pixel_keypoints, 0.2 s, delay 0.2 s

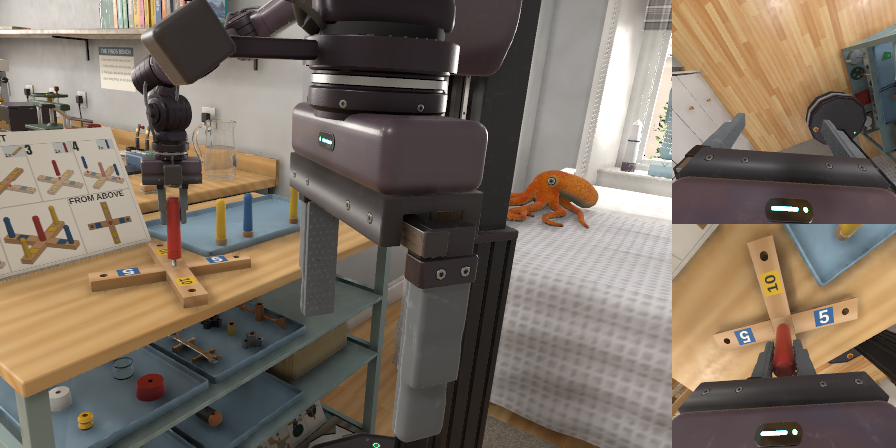R -329 -13 1007, -5 96 28, 93 -6 37, 26. L 12 63 267, -5 96 28, -39 -28 88, 110. Base. Camera 419, 6 -96 -29

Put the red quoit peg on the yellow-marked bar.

R336406501332495506343494496 L538332501478600500587783500 B500500500
